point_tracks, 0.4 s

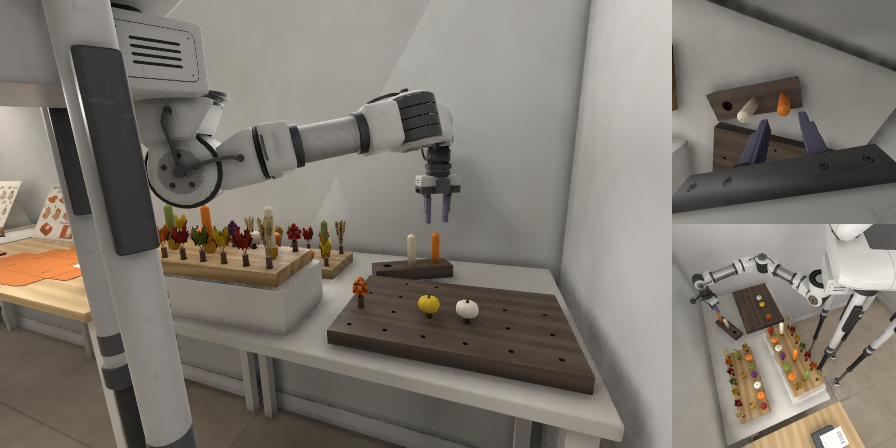R 283 -16 945, 4 97 23, 99 -6 11, 40. Base. Camera 382, -5 -97 -23
0: (436.9, 174.4, 0.917)
1: (425.3, 218.0, 0.941)
2: (445.7, 216.7, 0.948)
base: (0.000, 0.000, 0.000)

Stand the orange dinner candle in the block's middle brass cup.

0: (436.9, 179.2, 0.921)
1: (425.6, 222.6, 0.945)
2: (445.9, 221.1, 0.951)
